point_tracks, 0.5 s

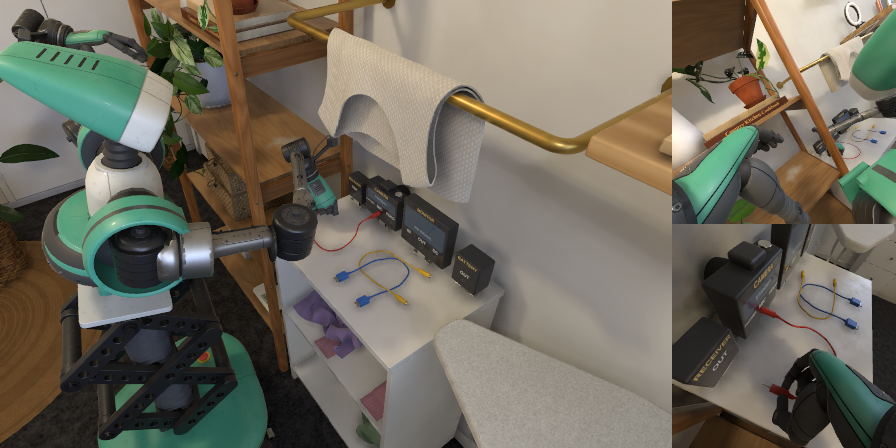R -23 -48 1343, 7 40 92, 54 76 -37, 1, tips 18 34 106, 19 55 108, 7 45 63, -10 43 56, -22 42 51. L -529 -379 1124, 55 69 48, -83 53 19, 96, tips 15 12 123, 21 -106 124, 4 -106 125, -13 -107 122, -28 -104 102. Base. Camera 868, -2 -76 -65
0: (323.4, 188.0, 1.233)
1: (325.4, 204.2, 1.347)
2: (329.1, 209.4, 1.339)
3: (0.018, 0.034, 0.106)
4: (0.019, 0.055, 0.108)
5: (0.007, 0.045, 0.063)
6: (-0.010, 0.043, 0.056)
7: (-0.022, 0.042, 0.051)
10: (83.6, 27.5, 1.067)
11: (105.5, 84.3, 1.135)
12: (140.0, 56.8, 1.113)
13: (0.015, 0.012, 0.123)
14: (0.021, -0.106, 0.124)
15: (0.004, -0.106, 0.125)
16: (-0.013, -0.107, 0.122)
17: (-0.028, -0.104, 0.102)
base: (0.000, 0.000, 0.000)

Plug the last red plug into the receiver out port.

0: (329.0, 185.5, 1.240)
1: (331.1, 201.7, 1.354)
2: (334.7, 206.7, 1.347)
3: (0.019, 0.040, 0.104)
4: (0.020, 0.049, 0.105)
7: (-0.021, 0.042, 0.051)
10: (83.5, 27.5, 1.066)
11: (105.5, 84.3, 1.134)
12: (140.0, 56.8, 1.113)
